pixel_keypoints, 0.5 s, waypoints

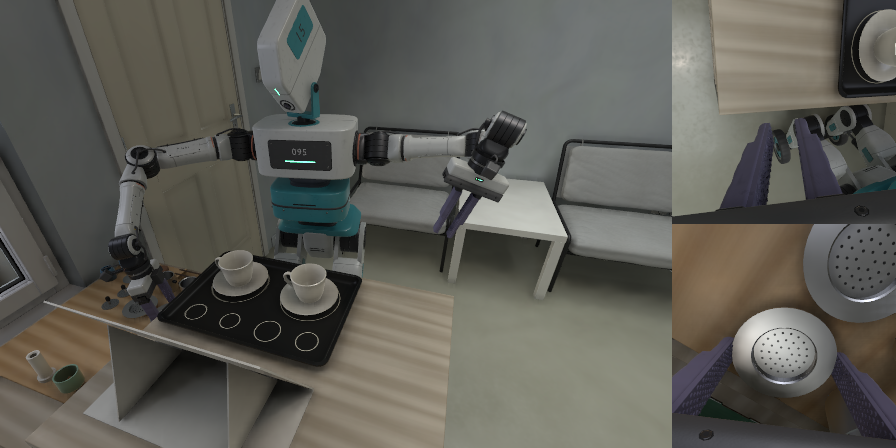R -525 278 1058, 20 83 52, -16 -50 85, 101. L 264 13 824, -31 79 53, -93 -35 -2, 24. Base. Camera 1438, -3 -86 -50

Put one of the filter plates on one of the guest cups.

R307563466321628471331590466 L632444500 B500500500
